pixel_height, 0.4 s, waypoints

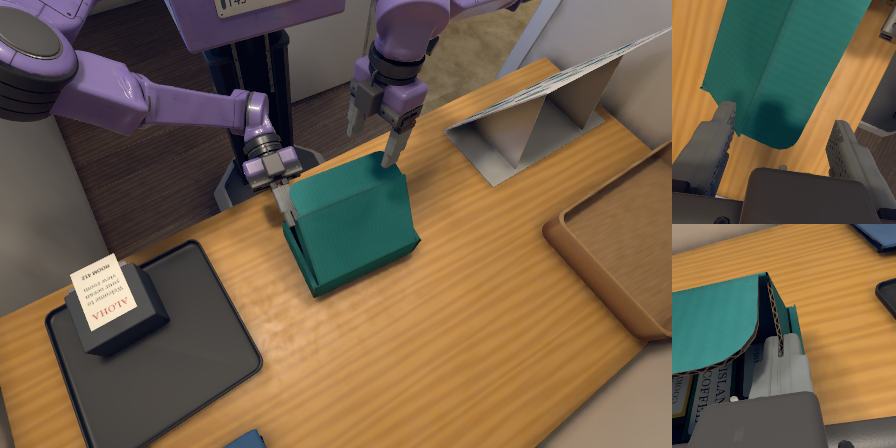R -37 587 281, 41 34 -85, -90 2 -43, 2. L 89 452 355, -5 99 -16, -63 9 77, 70. Base. Camera 713, 6 90 42, 100 -7 0

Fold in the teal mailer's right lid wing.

R292219126500500500498 L349182205498527522500 B500500500
